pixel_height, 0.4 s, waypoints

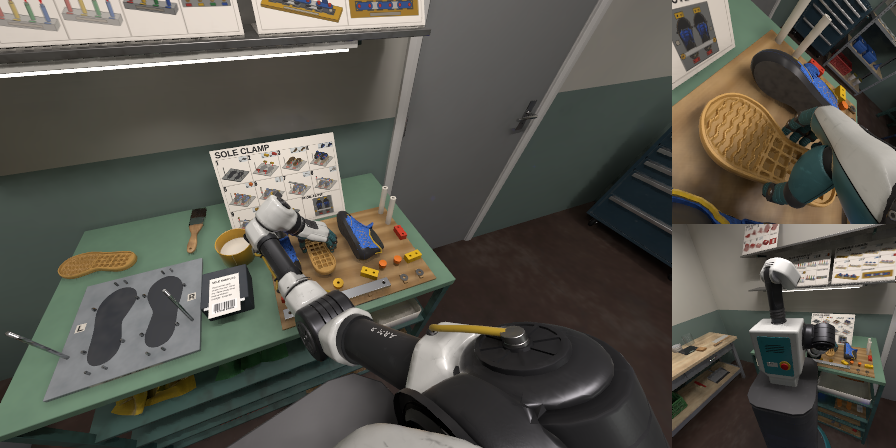R -63 623 512, -1 100 0, 94 1 35, 66, tips 15 9 125, 21 92 126, 4 88 125, -13 90 122, -27 86 109. Base. Head -30 45. Camera 670, 0 71 70, 100 0 0

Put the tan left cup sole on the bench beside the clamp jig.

R336201186500478500486t501530495i500484500m500488498r500498500l500500500 B500500500 E501500
